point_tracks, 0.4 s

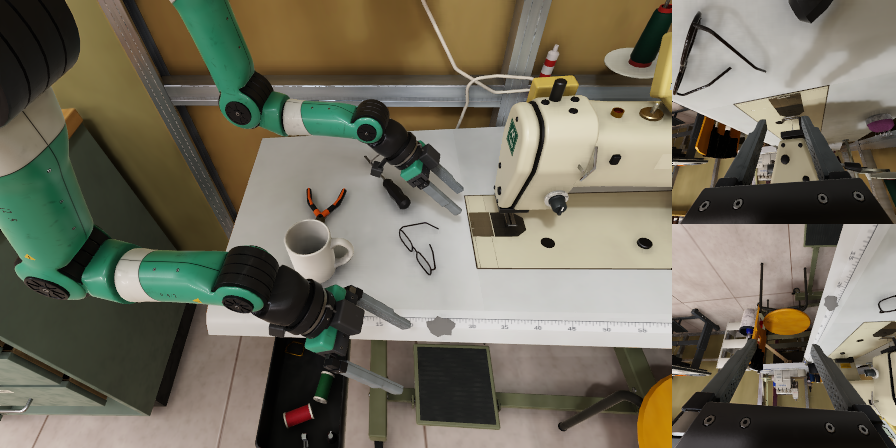R 86 182 542, 78 49 40, 22 -80 56, 80. L 245 -53 788, 75 55 37, 26 -76 60, 51. Base. Camera 675, -12 -64 -76
0: (329.5, 319.3, 0.494)
1: (391.2, 389.7, 0.514)
2: (400.6, 319.2, 0.570)
10: (415.2, 161.8, 0.745)
11: (456.1, 185.2, 0.810)
12: (453.6, 210.0, 0.767)
base: (0.000, 0.000, 0.000)

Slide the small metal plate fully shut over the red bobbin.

0: (329.6, 319.4, 0.494)
1: (391.4, 389.7, 0.514)
2: (400.8, 319.3, 0.570)
10: (411.8, 158.9, 0.741)
11: (453.8, 177.9, 0.815)
12: (450.0, 212.8, 0.755)
